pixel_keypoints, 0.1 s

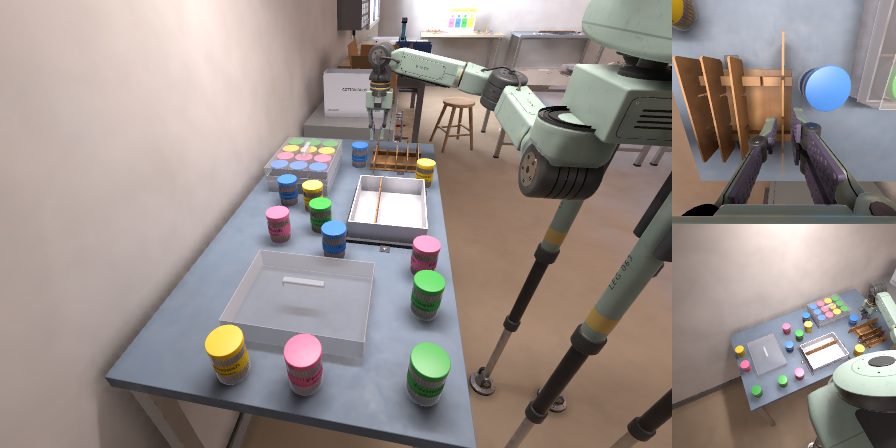R 142 -310 1130, 1 82 58, -98 -9 15, 18. Base. Camera 506, -1 -82 -58

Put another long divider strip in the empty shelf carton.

R541326522544378521534377521 B500500500
